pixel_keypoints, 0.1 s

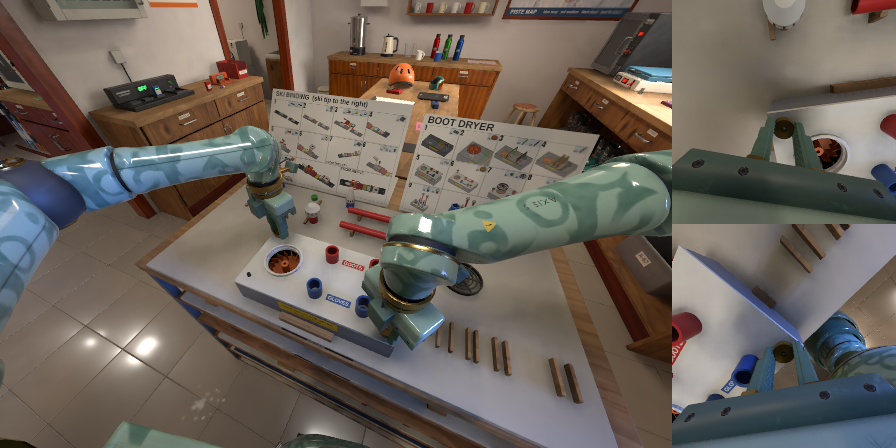R 88 180 387, -1 73 69, 53 59 -61, 25. L -140 16 554, 2 72 70, 73 46 -50, 25. Base. Camera 494, 0 -72 -70

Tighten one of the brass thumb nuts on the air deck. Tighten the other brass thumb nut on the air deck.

R565600498544638496557670500 L432449501447515503439502500 B500500500
